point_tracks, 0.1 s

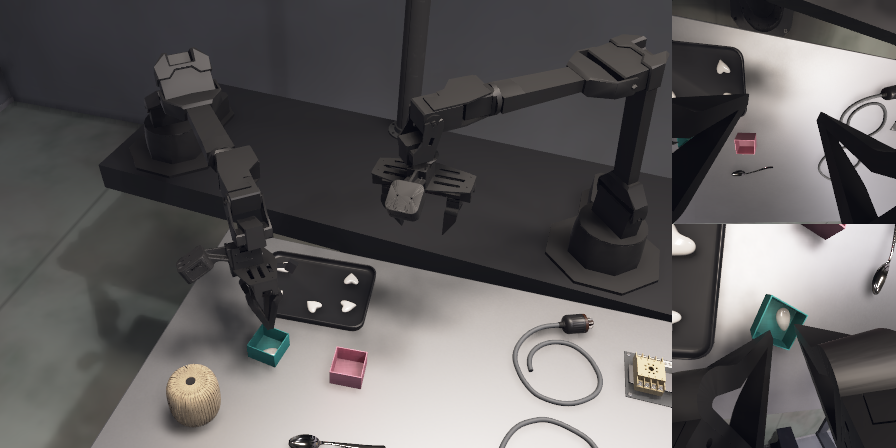R -111 150 1038, 12 92 37, 31 32 -89, 22. L 136 0 1043, 6 74 67, 92 21 -32, 66. Camera 868, 0 -75 -66
0: (251.9, 249.6, 0.993)
1: (261.7, 312.7, 1.056)
2: (267.4, 324.8, 1.019)
10: (423.3, 162.4, 0.962)
11: (447.8, 229.0, 1.029)
12: (395.3, 217.3, 1.057)

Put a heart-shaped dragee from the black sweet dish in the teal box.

0: (254.2, 234.3, 0.996)
1: (260.4, 296.4, 1.064)
2: (269.1, 308.2, 1.029)
10: (423.2, 162.5, 0.962)
11: (447.7, 229.1, 1.029)
12: (395.2, 217.4, 1.057)
